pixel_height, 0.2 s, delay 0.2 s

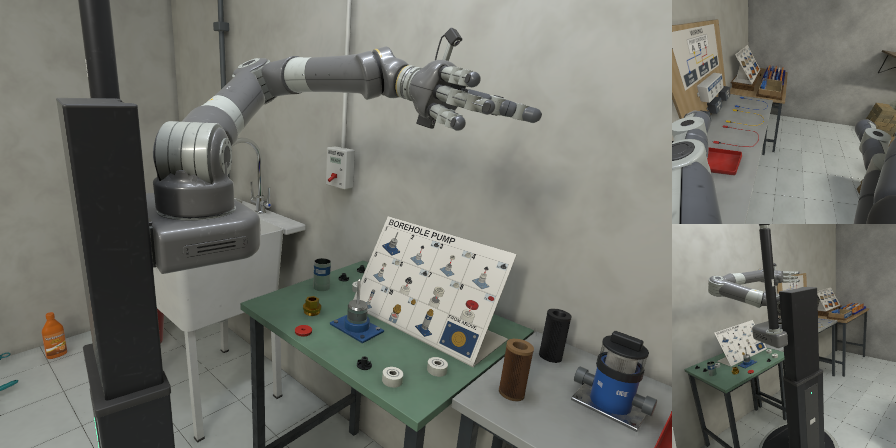R 271 29 721, 70 19 -69, -69 -9 -72, 152, tips 0 -93 176, 30 122 159, 0 90 178, -30 122 159. Base. Camera 659, 1 30 95, 100 -4 0

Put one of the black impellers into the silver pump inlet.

R491153553511488517500t500500500i500503498r500503498 B500500500
